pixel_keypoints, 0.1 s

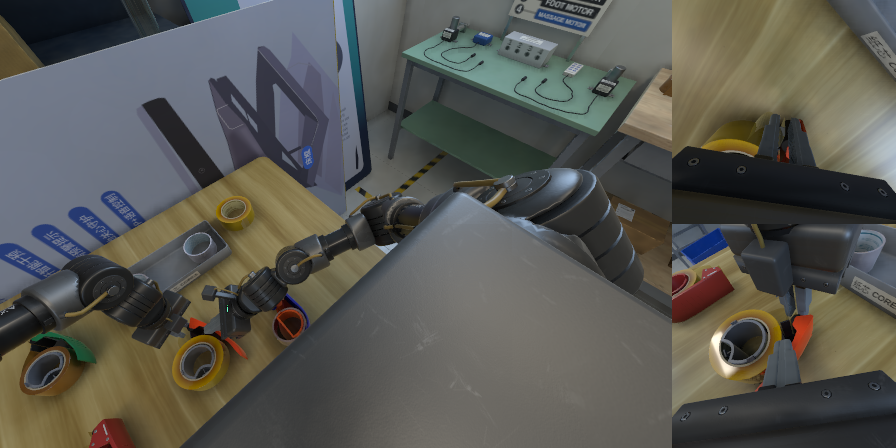R -307 255 658, -74 55 37, -30 -78 55, 0. L -388 266 680, -1 58 82, 33 -77 55, 13. Base. Camera 757, 0 -58 -82

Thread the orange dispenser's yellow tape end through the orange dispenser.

R405623511378663511376647517 L322634501352644504342667498 B500500500
